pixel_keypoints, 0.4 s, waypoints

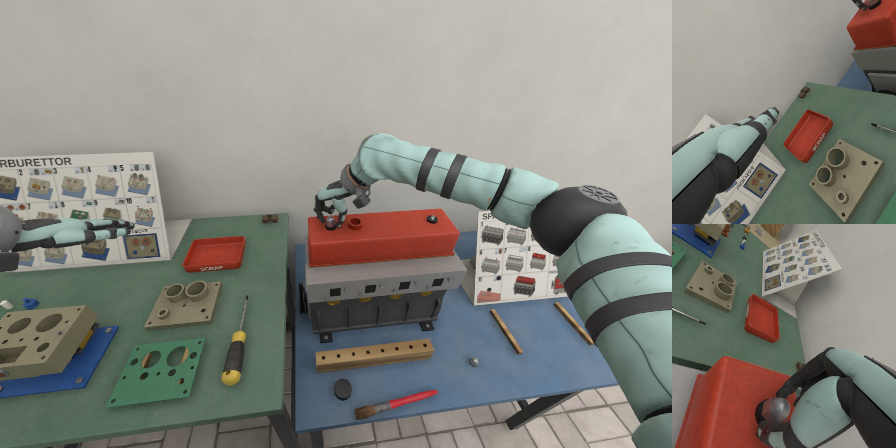R -13 -6 593, 0 77 63, -89 -28 35, 15, tips 13 20 104, 13 59 105, 6 36 62. L -375 68 395, -2 78 63, -9 62 -78, 25, tips 46 -87 63, 22 -120 81, 4 -129 86. Base. Head -7 34. Camera 1414, 1 -77 -63

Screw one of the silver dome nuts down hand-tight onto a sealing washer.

R492426500499494513487496488t500503500i500496500m500500500 L203468502247579506269549497t500500500 B500500500
